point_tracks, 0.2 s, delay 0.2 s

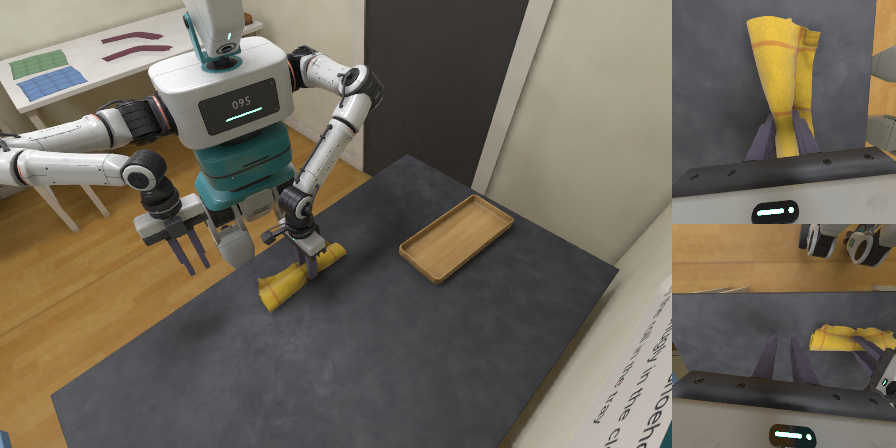R -319 96 830, 13 75 65, 83 -44 34, 24. L -77 125 994, 5 67 74, -66 -53 52, 31. Base. Camera 836, -5 -67 -74
0: (175.2, 225.5, 0.752)
1: (187.6, 269.0, 0.822)
2: (205.9, 260.0, 0.837)
10: (302.2, 240.8, 0.905)
11: (301.5, 262.8, 1.008)
12: (313.0, 273.8, 0.981)
base: (0.000, 0.000, 0.000)

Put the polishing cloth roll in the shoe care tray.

10: (300.6, 232.2, 0.883)
11: (301.0, 256.4, 0.983)
12: (311.6, 266.4, 0.958)
